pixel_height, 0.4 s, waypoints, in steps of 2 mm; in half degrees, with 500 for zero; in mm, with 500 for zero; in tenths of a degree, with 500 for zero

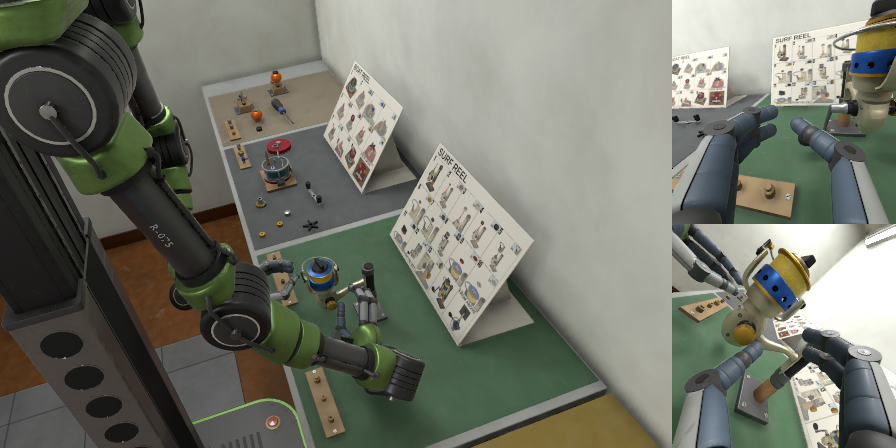R -56 824 765, -21 -14 97, 60 -80 2, 43, tips 0 -32 146, 12 28 146, -12 28 146. L -196 838 874, 85 -1 52, 51 21 -84, 14, tips 0 16 145, 12 -15 147, -12 -15 147. Base. Camera 1725, -6 62 78, 99 10 0

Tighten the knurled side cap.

R345302445499500500504t500497501i500500500m500500500 L289272444499499500501t500500500i500500500m500499501 B500500500
